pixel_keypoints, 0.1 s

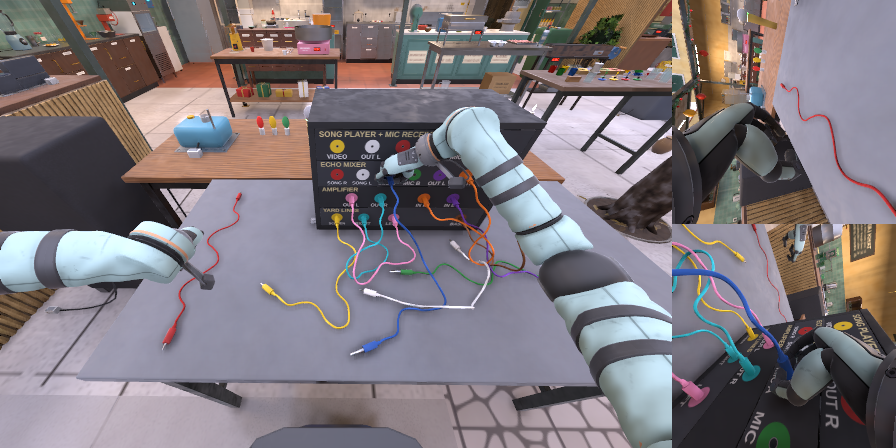R 131 -103 560, -4 32 95, -100 -5 -3, 1, tips 14 29 89, 16 47 91, 5 38 53. L -330 70 498, -52 55 65, -4 75 -67, 13, tips 14 -21 91, 14 -58 92, 6 -37 62. Base. Head 0 35. Camera 521, 0 -70 -71

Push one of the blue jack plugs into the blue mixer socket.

R567391509553436507548435508t501517491i503483488m500500499 L357502502347557497356534506t500500499i500500500m500500500 B500500500 E499500
